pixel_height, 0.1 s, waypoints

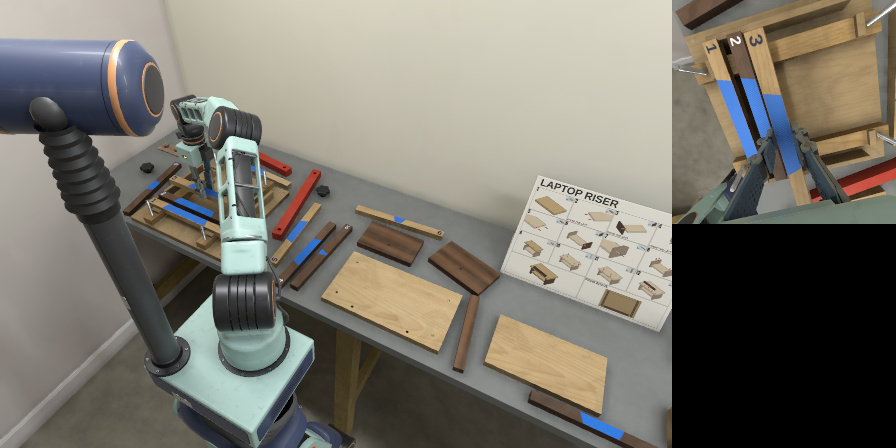R -398 875 1087, 1 100 0, 49 0 87, 25. Base. Camera 991, 1 68 73, 100 -2 0

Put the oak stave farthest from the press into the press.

R205188116500500500490 B500520500
